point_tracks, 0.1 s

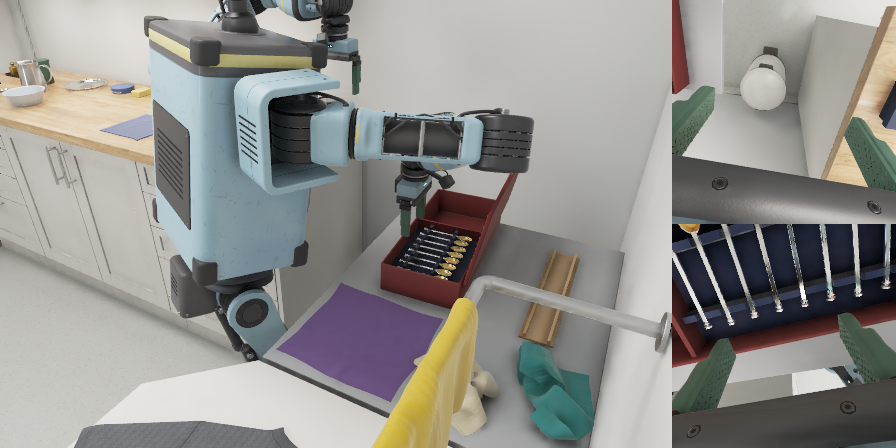R 188 -5 1240, 3 86 50, -48 46 -75, 87. L 1 -362 1339, 3 86 50, -83 -26 49, 110. Base. Camera 750, -2 -86 -50
0: (414.3, 176.1, 1.180)
1: (419.9, 211.2, 1.280)
2: (403.7, 231.2, 1.200)
10: (334.0, 37.6, 1.278)
11: (315.2, 82.3, 1.371)
12: (356.3, 88.7, 1.307)
base: (0.000, 0.000, 0.000)

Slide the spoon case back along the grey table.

0: (410.8, 169.8, 1.217)
1: (417.6, 203.7, 1.321)
2: (399.3, 224.3, 1.234)
10: (333.9, 37.6, 1.278)
11: (315.1, 82.3, 1.371)
12: (356.2, 88.7, 1.307)
